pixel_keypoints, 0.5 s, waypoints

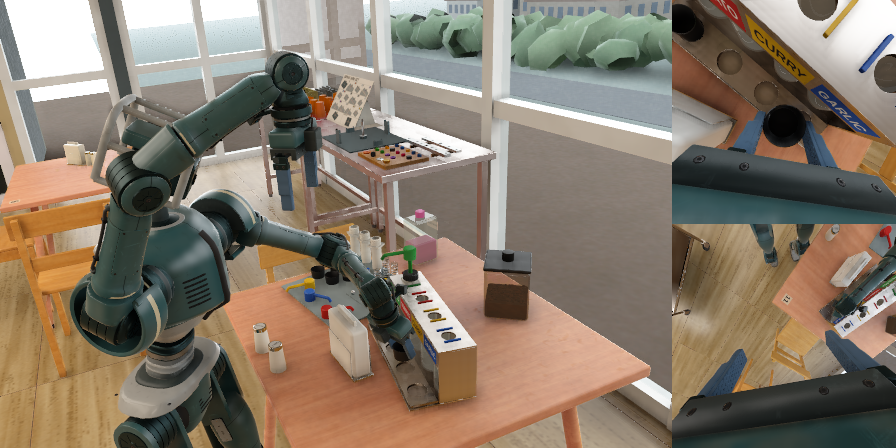R -63 -58 1033, 8 92 38, 30 -39 87, 110. L 167 315 1471, 36 74 57, 64 24 -73, 51. Base. Camera 1804, -8 -92 -38

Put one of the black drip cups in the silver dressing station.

R456351500 L564674489588728489570711487 B499500500
